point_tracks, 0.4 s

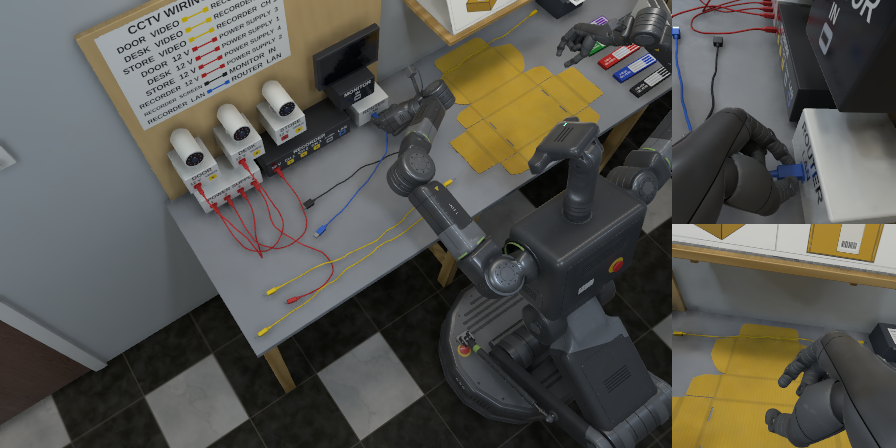R 618 -450 1541, -42 55 72, -33 -83 44, 14, tips 14 27 124, 15 67 125, 7 44 74, -10 40 66, -21 39 59. L 127 -325 1731, -39 -16 91, 71 -68 19, 1, tips 14 -37 124, 18 -60 126, 7 -45 62, -10 -43 56, -22 -42 51. Base. Camera 2246, -3 -45 -89
0: (596.8, 20.9, 1.454)
1: (566.7, 61.0, 1.534)
2: (560.3, 52.2, 1.549)
3: (0.014, 0.027, 0.124)
4: (0.015, 0.067, 0.125)
5: (0.007, 0.044, 0.074)
6: (-0.010, 0.040, 0.066)
7: (-0.021, 0.039, 0.059)
10: (396.1, 115.6, 1.622)
11: (379.3, 113.9, 1.733)
12: (374.5, 118.3, 1.729)
13: (0.014, -0.037, 0.124)
14: (0.018, -0.060, 0.126)
15: (0.007, -0.045, 0.062)
16: (-0.010, -0.043, 0.056)
17: (-0.022, -0.042, 0.051)
base: (0.000, 0.000, 0.000)

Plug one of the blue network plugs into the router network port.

0: (596.9, 20.8, 1.454)
1: (566.7, 60.9, 1.534)
2: (560.5, 52.2, 1.548)
6: (-0.010, 0.041, 0.066)
10: (395.8, 115.1, 1.623)
11: (379.5, 112.9, 1.734)
12: (373.8, 118.1, 1.729)
13: (0.012, -0.034, 0.124)
14: (0.015, -0.063, 0.125)
15: (0.007, -0.045, 0.063)
17: (-0.022, -0.042, 0.050)
